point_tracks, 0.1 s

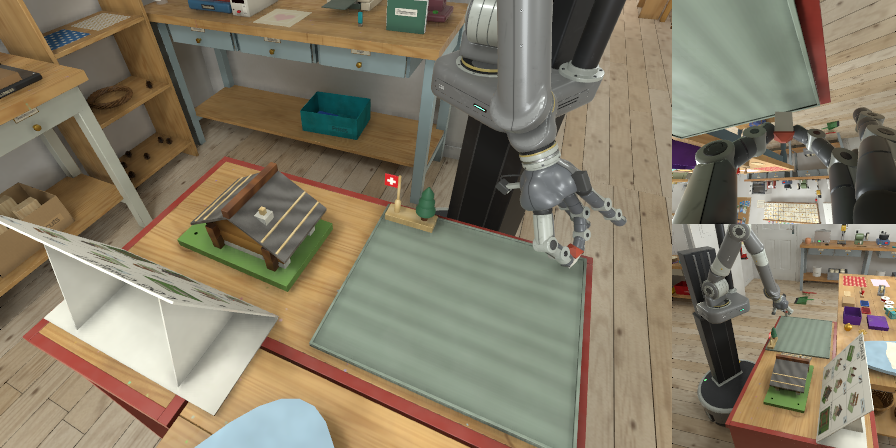R 431 45 704, 44 86 26, 78 -51 37, 19, tips 0 -23 175, 30 99 175, 0 19 177, -30 108 170. Camera 633, -5 -70 -71
0: (550.6, 190.2, 0.673)
1: (564.2, 253.5, 0.697)
2: (575.8, 242.2, 0.711)
3: (0.000, -0.023, 0.175)
4: (0.030, 0.099, 0.175)
5: (0.000, 0.019, 0.177)
6: (-0.030, 0.108, 0.170)

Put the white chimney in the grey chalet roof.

0: (541.9, 184.2, 0.654)
1: (554.5, 249.5, 0.678)
2: (563.8, 243.5, 0.685)
3: (0.000, -0.013, 0.172)
4: (0.030, 0.098, 0.176)
5: (0.000, 0.003, 0.171)
6: (-0.030, 0.109, 0.170)
